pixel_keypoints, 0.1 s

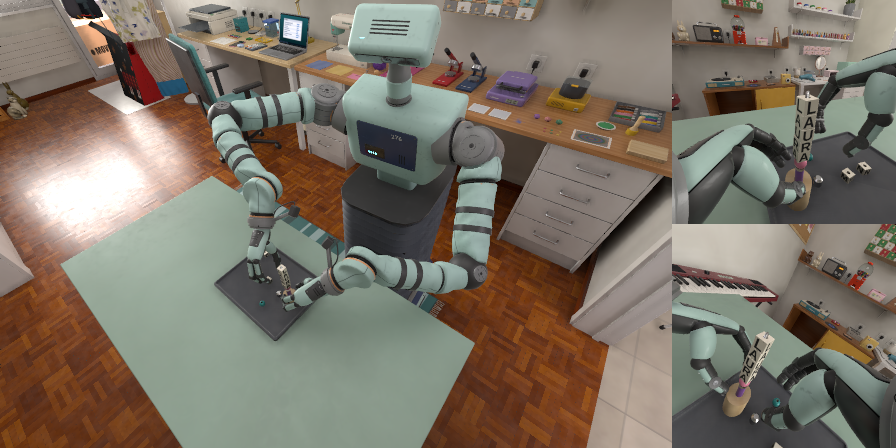R -159 119 740, 29 77 56, -50 63 -60, 34, tips 12 16 105, 17 63 105, 3 63 105. L -107 168 737, -51 17 85, 64 -58 50, 30, tips 13 -18 104, 18 -61 105, 4 -60 105. Base. Camera 718, -5 -69 -73

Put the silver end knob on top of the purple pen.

R419527501442566511431587517t500502500i500497500m500497500 L473600515461587515445609510t500500500i500500500m500500500 B500500500
